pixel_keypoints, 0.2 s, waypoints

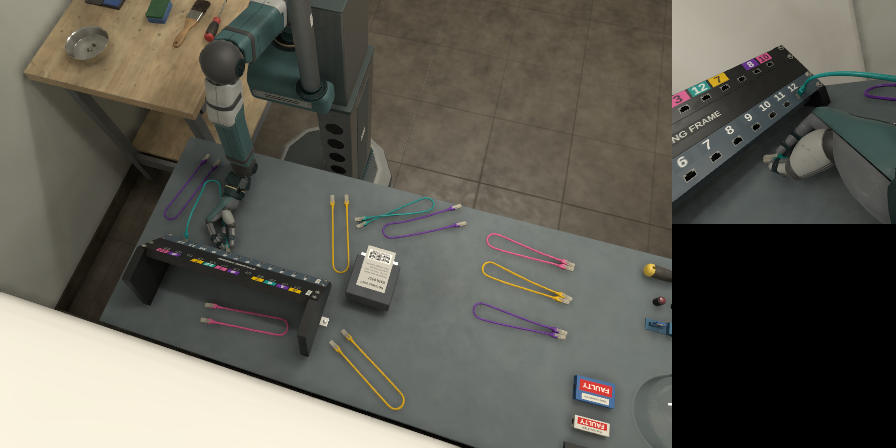R -316 58 1335, 30 95 0, -95 30 -5, 2, tips 16 35 125, 16 59 126, 6 44 74. Base. Camera 2090, -5 -38 -93

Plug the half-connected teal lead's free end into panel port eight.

R378469501393528501389530501t501518494i503479493m500500496 B501500500
